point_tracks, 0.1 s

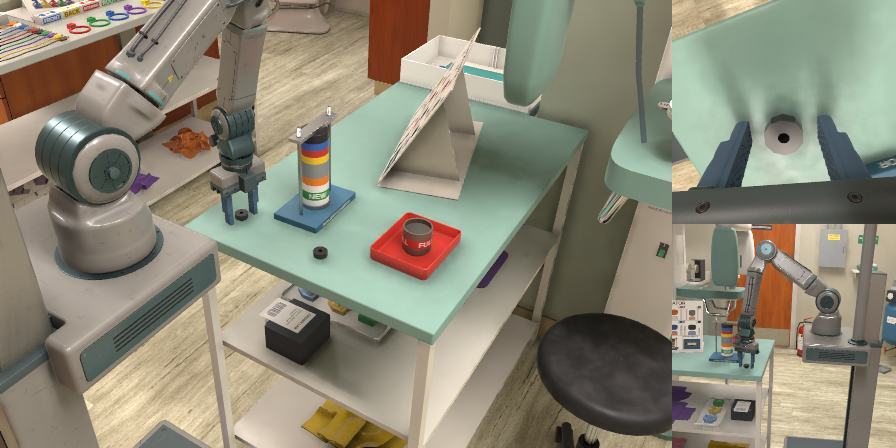R -206 -23 1443, -1 82 57, 74 -38 56, 52. Base. Camera 820, 0 -82 -57
0: (236.2, 164.3, 1.375)
1: (226.8, 218.5, 1.423)
2: (253.8, 206.2, 1.464)
base: (0.000, 0.000, 0.000)

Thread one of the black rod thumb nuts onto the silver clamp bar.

0: (235.8, 164.1, 1.375)
1: (226.7, 218.4, 1.423)
2: (253.7, 206.0, 1.463)
